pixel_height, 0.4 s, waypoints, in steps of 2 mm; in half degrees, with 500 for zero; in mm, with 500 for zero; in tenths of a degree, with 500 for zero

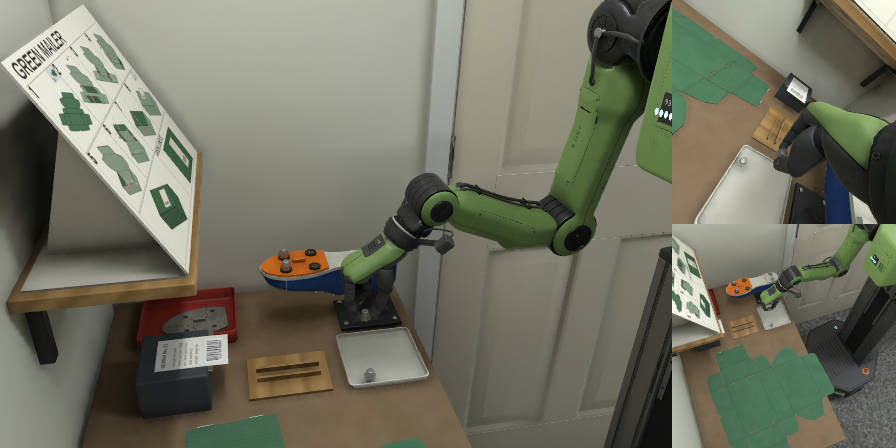R 49 596 818, 0 100 0, -99 0 -17, 4, tips 15 33 124, 16 60 125, 7 44 64, -10 42 57. Base. Camera 1494, 0 46 89, 100 0 0

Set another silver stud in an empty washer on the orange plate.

R339265481500526499496t502513496i502488496m500501498r499501499 B500500500
